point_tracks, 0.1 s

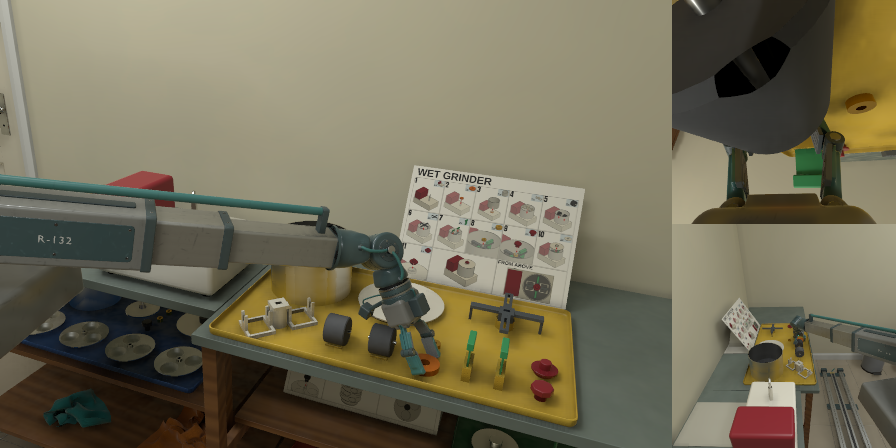R 172 262 1072, 39 92 5, 57 -28 77, 55. Base. Camera 654, 5 -93 -37
0: (400.4, 302.0, 1.067)
1: (415.1, 368.2, 1.043)
2: (432.4, 350.0, 1.102)
base: (0.000, 0.000, 0.000)

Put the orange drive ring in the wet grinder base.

0: (400.7, 299.2, 1.064)
1: (416.6, 364.3, 1.045)
2: (431.7, 348.5, 1.096)
